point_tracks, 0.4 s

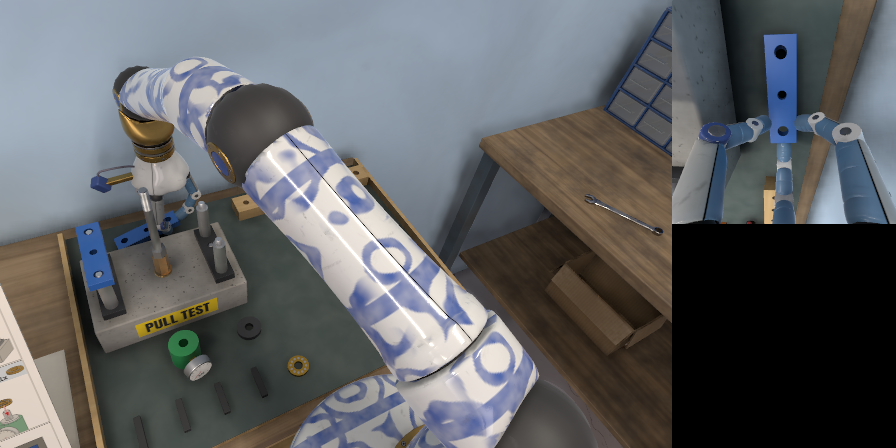R -298 -12 831, -10 68 72, -4 -73 68, 27, tips 0 -24 146, 20 10 145, -14 9 143. Base. Camera 1453, 11 -68 -73
0: (157.6, 164.9, 0.744)
1: (166.3, 226.1, 0.815)
2: (171.8, 207.4, 0.847)
3: (0.000, -0.024, 0.146)
4: (0.020, 0.010, 0.145)
5: (-0.014, 0.009, 0.143)
base: (0.000, 0.000, 0.000)

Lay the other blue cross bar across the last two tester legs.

0: (159.9, 162.7, 0.747)
1: (168.7, 221.1, 0.822)
2: (172.4, 208.4, 0.844)
3: (0.001, -0.008, 0.139)
4: (0.004, -0.006, 0.134)
5: (-0.008, 0.004, 0.140)
